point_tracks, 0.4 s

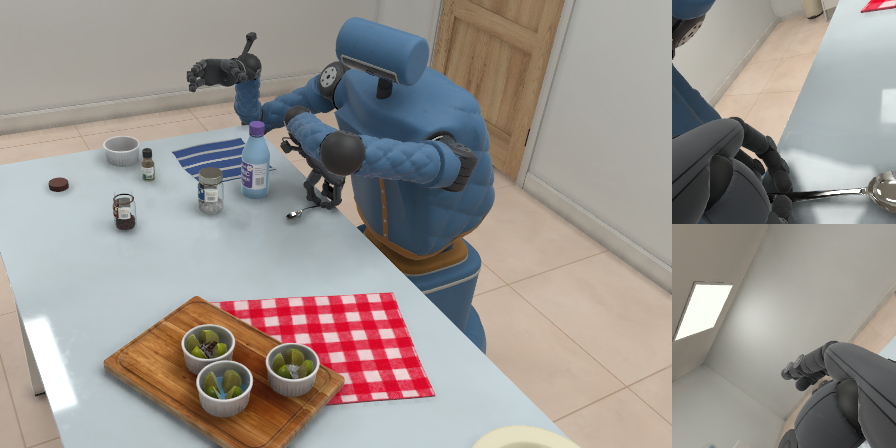R -281 -355 1711, 27 42 -86, -95 1 -30, 96, tips 17 -13 122, 29 106 123, 6 107 125, -18 107 121. L -35 -44 1780, -21 88 43, -95 -29 14, 0, tips 17 -35 107, 24 -53 108, 6 -44 66, -13 -41 59. Camera 947, 9 -83 -55
0: (211.7, 63.5, 1.814)
1: (241.9, 76.3, 1.728)
2: (193.3, 73.7, 1.693)
3: (0.017, -0.013, 0.122)
4: (0.029, 0.106, 0.123)
5: (0.006, 0.107, 0.125)
6: (-0.018, 0.107, 0.121)
10: (330.6, 161.3, 1.729)
11: (317.1, 204.2, 1.781)
12: (324.6, 206.5, 1.779)
13: (0.017, -0.035, 0.107)
14: (0.024, -0.053, 0.108)
15: (0.006, -0.044, 0.066)
16: (-0.013, -0.041, 0.059)

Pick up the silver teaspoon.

0: (211.6, 63.6, 1.814)
1: (241.8, 76.4, 1.728)
2: (193.3, 73.8, 1.693)
10: (330.3, 159.6, 1.727)
11: (316.8, 202.7, 1.779)
12: (324.4, 205.0, 1.777)
13: (0.018, -0.039, 0.106)
14: (0.024, -0.049, 0.107)
15: (0.006, -0.045, 0.065)
